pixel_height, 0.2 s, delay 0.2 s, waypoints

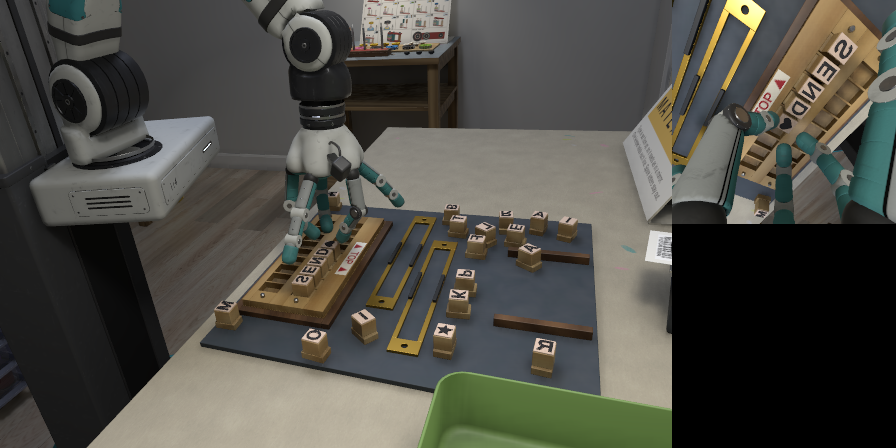R -43 344 671, -4 100 -6, -75 1 66, 28, tips 0 -22 147, 113 -37 129, 13 18 147, -13 17 147, -112 -37 129. Base. Camera 408, -4 45 89, 100 10 0

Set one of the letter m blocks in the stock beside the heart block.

R330202075500500500499t500500500i499500501m501500500r500500499l500500500 B500501500
